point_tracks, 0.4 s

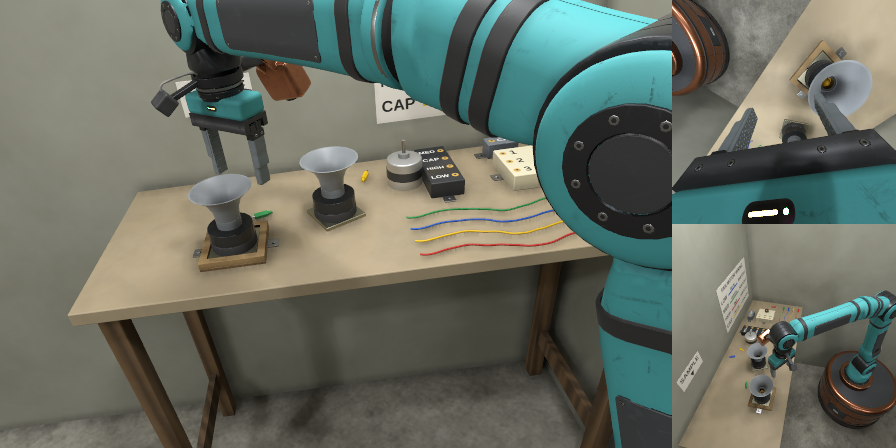R -147 -83 732, 11 83 55, -82 -23 52, 80. Camera 514, -11 -83 -55
0: (220.8, 92.2, 0.667)
1: (263.9, 174.6, 0.706)
2: (216.9, 163.3, 0.758)

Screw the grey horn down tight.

done
